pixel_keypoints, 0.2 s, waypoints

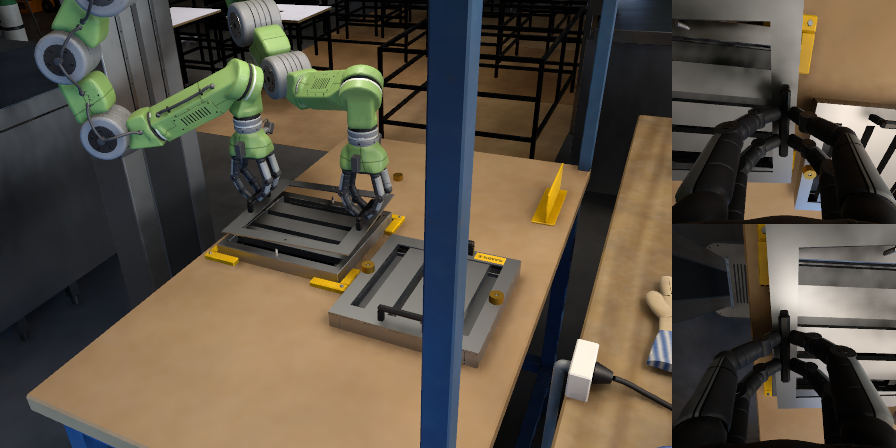R -175 -73 1398, 7 86 50, 91 15 -38, 5, tips 19 -9 146, 18 12 146, -18 12 146, -18 -9 146. L 61 -34 1299, 6 87 50, 91 16 -37, 5, tips 18 11 146, 18 -10 146, -18 -10 146, -18 11 146. Base. Camera 709, -5 -87 -49

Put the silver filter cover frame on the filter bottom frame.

R411379498416452498422454500t500526485i500464477m500463476r500536476 L522400489529482490521479489t500473484i500537476m500536476r500462475 B500500500
